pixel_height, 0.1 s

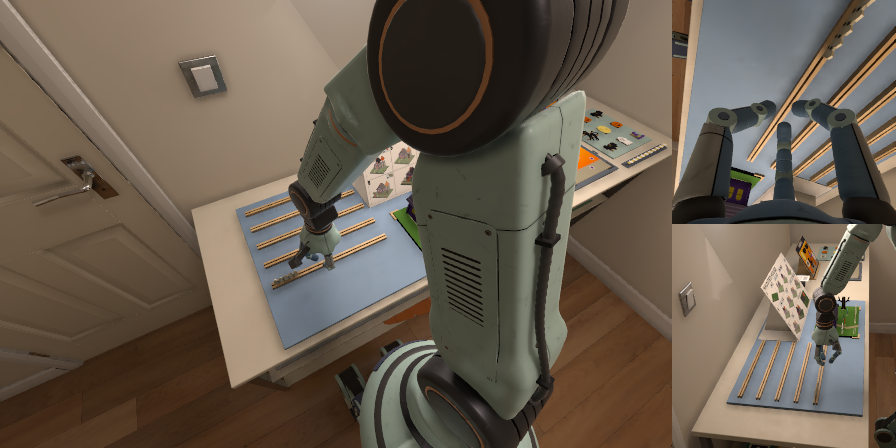R -35 606 316, 1 100 -1, -45 1 89, 21, tips 0 -19 146, 16 9 147, -16 9 146. Base. Camera 709, 0 82 57, 100 0 0

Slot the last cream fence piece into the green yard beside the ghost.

R302261099500500501501i500500500m500501499
